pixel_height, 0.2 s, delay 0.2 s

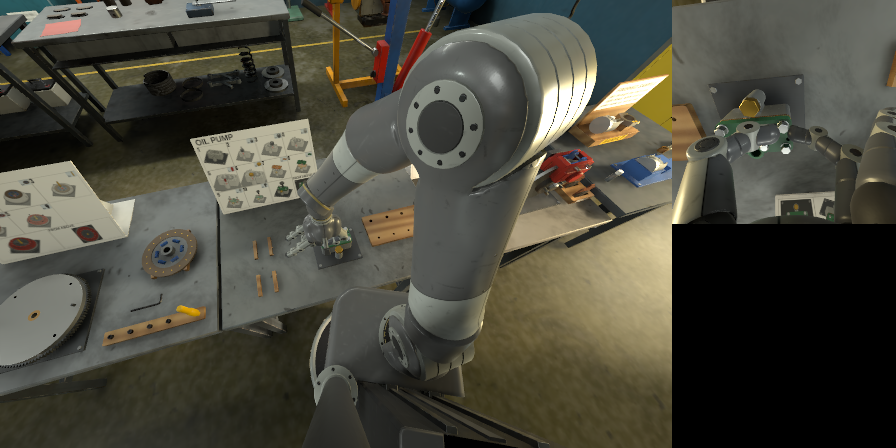R -41 708 331, 0 100 0, -99 0 -12, 9, tips 0 -18 158, 30 122 160, 0 14 161, -30 122 160. Base. Head 8 60. Camera 792, 0 87 50, 100 0 0

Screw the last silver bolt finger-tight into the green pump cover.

R323242084500472500492t500502499i500504497m500495499r500503497 B500500500 E500500
